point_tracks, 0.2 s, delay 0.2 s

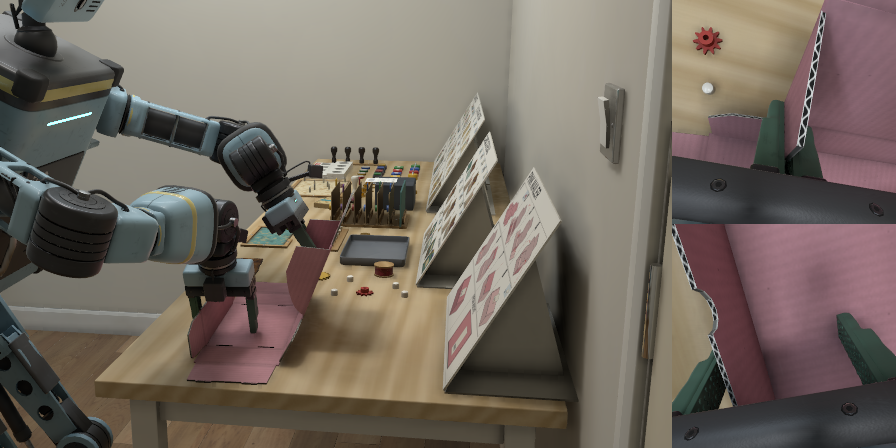R -189 174 1442, 6 87 49, 99 0 -13, 83. L -37 58 1537, 54 83 14, -12 23 -96, 2. Base. Camera 533, 0 -97 -24
0: (216.9, 264.7, 1.383)
1: (197.0, 322.8, 1.448)
2: (255.0, 323.8, 1.435)
10: (279.6, 200.2, 1.521)
11: (314.2, 256.0, 1.526)
12: (315.9, 252.7, 1.548)
base: (0.000, 0.000, 0.000)

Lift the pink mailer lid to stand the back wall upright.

0: (215.9, 268.2, 1.386)
1: (194.7, 325.8, 1.450)
2: (253.3, 327.6, 1.437)
10: (279.7, 200.2, 1.521)
11: (312.9, 258.8, 1.509)
12: (317.3, 250.3, 1.565)
